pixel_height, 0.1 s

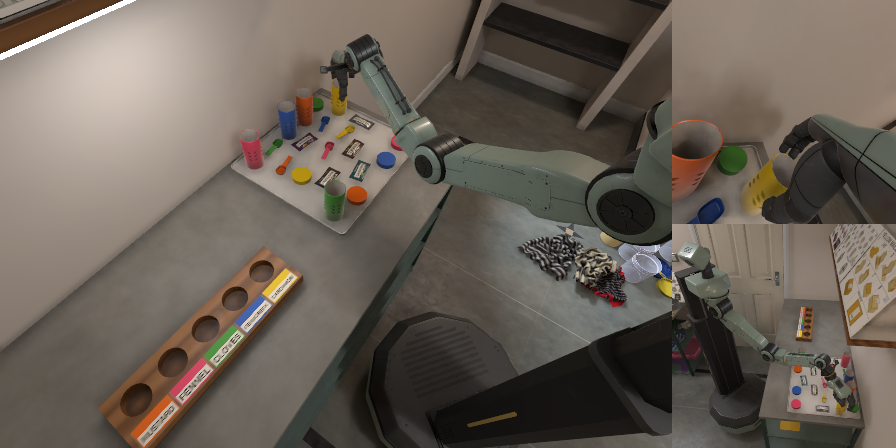R 41 716 1028, -3 98 17, -17 -18 97, 74, tips 20 9 149, 30 102 150, 8 103 150, -14 49 80. Base. Camera 822, 3 83 56, 100 -4 0

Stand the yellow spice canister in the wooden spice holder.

R339085102500500500499t500500500i501500500m500500500r500500500 B500500500
